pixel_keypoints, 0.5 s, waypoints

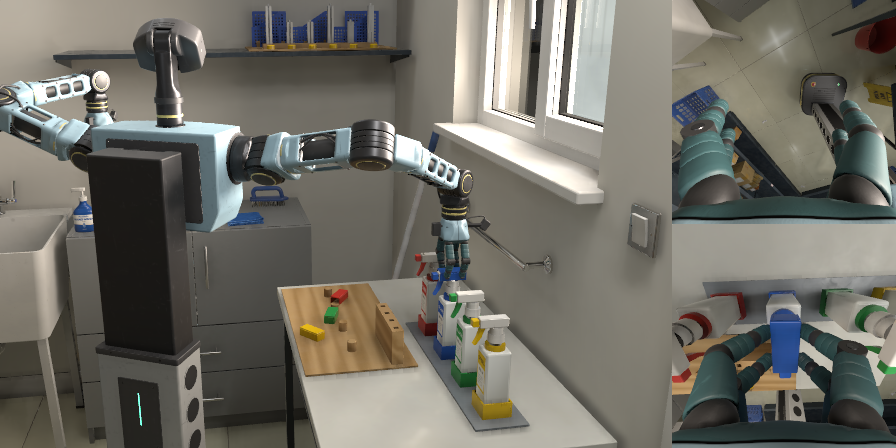R 284 113 1770, 1 97 26, 15 26 -95, 22, tips 18 -18 130, 19 21 131, -19 20 130, -19 -18 130. L -685 -194 2111, 0 96 28, 95 8 -30, 112, tips 19 66 131, 19 -66 131, -19 -66 131, -19 66 131. Base. Camera 840, 0 -96 -28

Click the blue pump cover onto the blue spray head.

R616497500613564496616571504t500529484i500456470m500457471r500541472 L263339500286402500248398500 B500500500
